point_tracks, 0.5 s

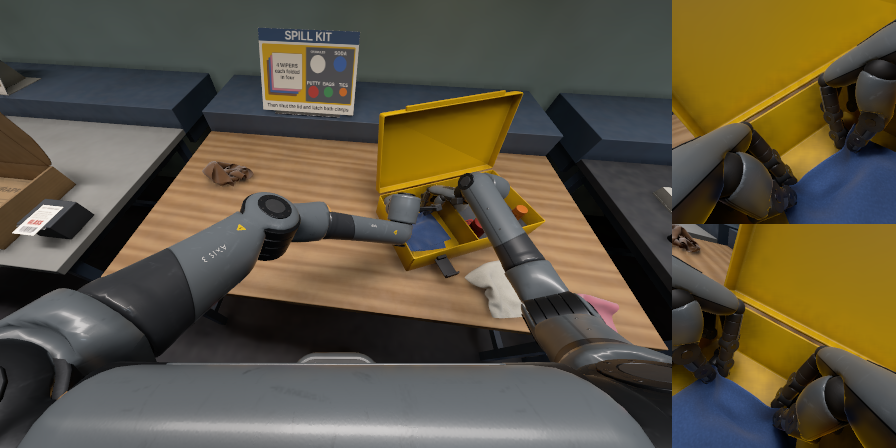R 318 -47 799, -24 65 72, -36 -75 55, 2, tips 15 41 123, 24 54 126, 6 64 122, -14 43 57. L 223 -25 784, 24 54 81, 13 80 -58, 0, tips 16 -38 124, 24 -53 126, 6 -53 122, -14 -42 56. Base. Head 0 55. Camera 660, 0 -57 -82
0: (444.1, 183.7, 0.713)
1: (425.8, 211.9, 0.793)
2: (422.4, 207.6, 0.805)
3: (0.015, 0.041, 0.123)
4: (0.024, 0.054, 0.126)
5: (0.006, 0.064, 0.122)
6: (-0.014, 0.043, 0.057)
10: (398.0, 193.8, 0.687)
11: (399.5, 218.1, 0.778)
12: (397.8, 213.7, 0.789)
13: (0.016, -0.038, 0.124)
14: (0.024, -0.053, 0.126)
15: (0.006, -0.053, 0.122)
16: (-0.014, -0.042, 0.056)
base: (0.000, 0.000, 0.000)
head: (0.001, 0.961)

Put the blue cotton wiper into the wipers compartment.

0: (444.6, 184.1, 0.710)
1: (427.8, 214.4, 0.786)
2: (421.1, 206.0, 0.808)
3: (0.017, 0.027, 0.124)
4: (0.025, 0.066, 0.125)
5: (0.006, 0.066, 0.124)
6: (-0.013, 0.041, 0.065)
10: (398.7, 193.7, 0.685)
11: (400.9, 220.3, 0.771)
12: (397.6, 211.6, 0.793)
13: (0.017, -0.028, 0.124)
14: (0.025, -0.065, 0.125)
15: (0.006, -0.066, 0.124)
16: (-0.013, -0.041, 0.064)
